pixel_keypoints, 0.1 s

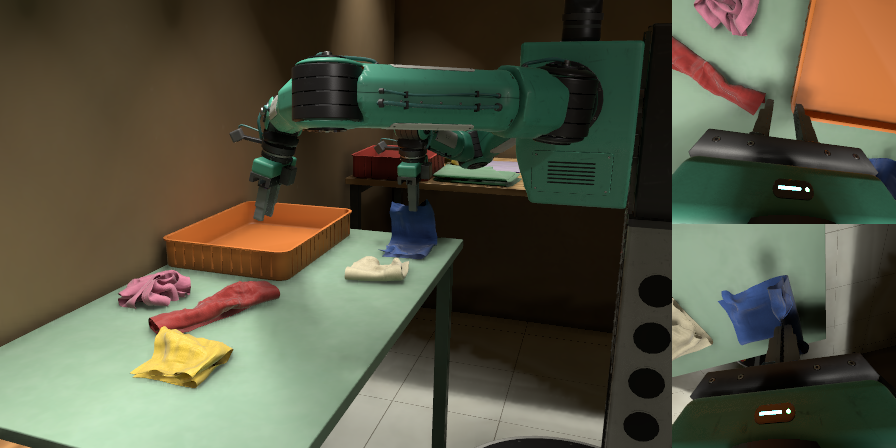R 197 -47 1656, 6 92 38, 39 -37 85, 2. L -151 -25 1372, -24 91 34, 37 -24 90, 30. Base. Camera 489, -1 -97 -26

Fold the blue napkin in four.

R572410487573480491576473494 L440401500 B500500500
